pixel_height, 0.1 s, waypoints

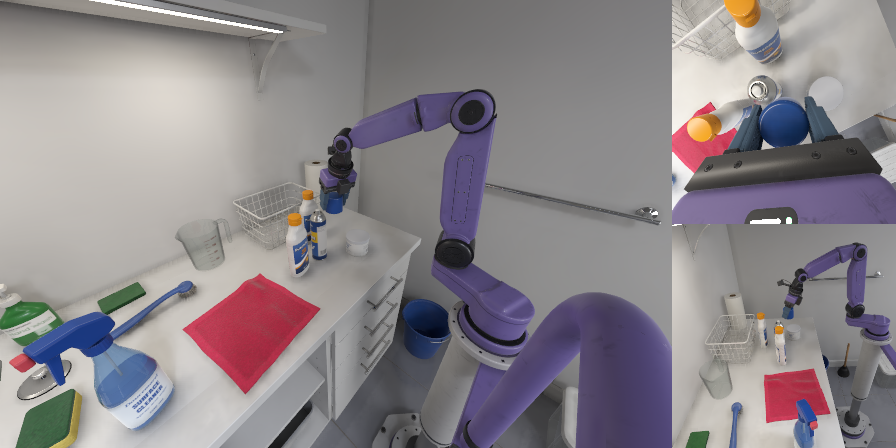R -9 319 664, -15 93 32, 89 -1 46, 57. Camera 547, 0 51 86, 100 0 0

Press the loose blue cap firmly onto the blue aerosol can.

R324201228500501500490
